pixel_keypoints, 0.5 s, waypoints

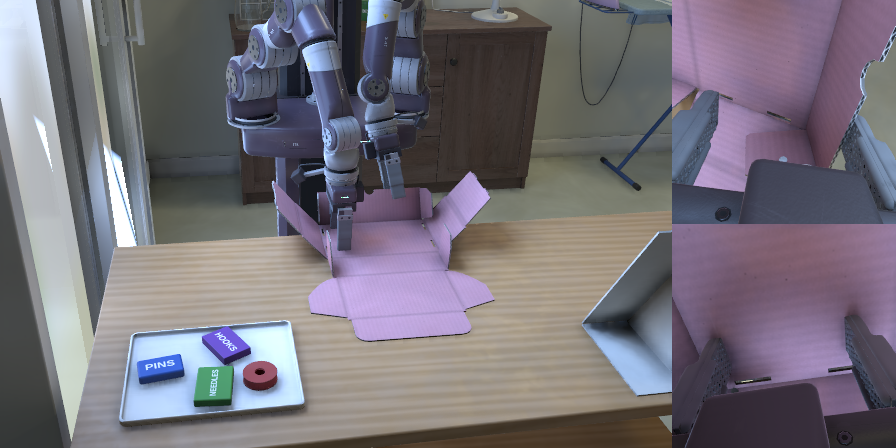R 9 20 1570, -1 89 46, 16 45 -88, 88. L 127 -73 1608, 20 97 15, -9 -14 99, 94. Base. Camera 1514, 1 -89 -46

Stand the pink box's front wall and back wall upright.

R504441503498499505508537502 L553390482554462491564480492 B500500500
